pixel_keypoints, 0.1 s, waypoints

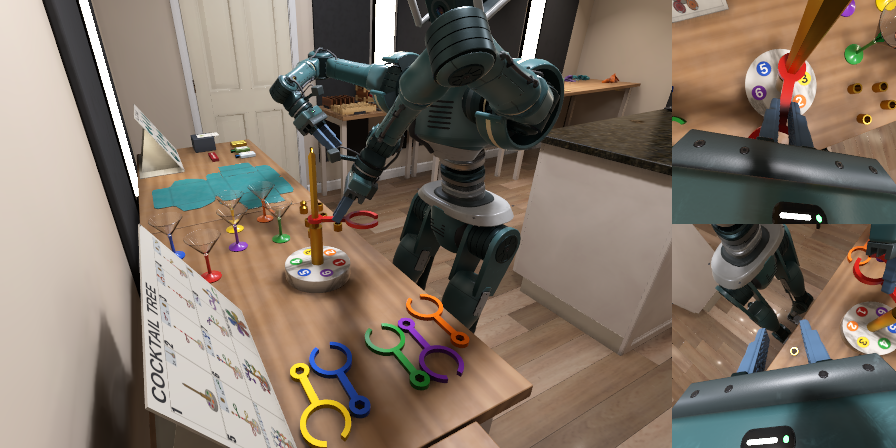R -6 -226 1077, 68 72 11, -32 44 -84, 42. L 5 -21 909, -47 77 43, 7 -46 89, 13. Base. Camera 566, -2 -89 -46

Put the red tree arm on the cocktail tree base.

R468334499500377500493386500 L527430505502488498501494511 B500500500
